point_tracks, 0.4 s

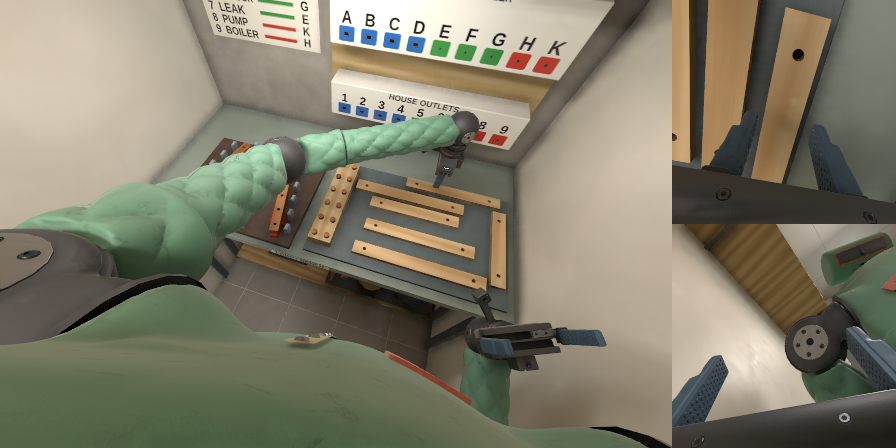R 300 168 379, -11 -37 -92, -99 14 6, 110. L 349 -156 921, 1 53 85, 32 -81 50, 48. Base. Camera 1631, 0 -52 -85
0: (506.7, 338.9, 0.490)
1: (596.1, 336.7, 0.375)
2: (500.5, 346.6, 0.383)
10: (449.3, 151.1, 0.819)
11: (438.1, 170.4, 0.938)
12: (435.5, 184.8, 0.904)
base: (0.000, 0.000, 0.000)

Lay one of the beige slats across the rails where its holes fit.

0: (507.8, 339.3, 0.490)
1: (597.5, 337.2, 0.375)
2: (501.9, 347.1, 0.383)
10: (467.8, 162.8, 0.832)
11: (454.4, 180.4, 0.951)
12: (452.4, 195.0, 0.917)
base: (0.000, 0.000, 0.001)
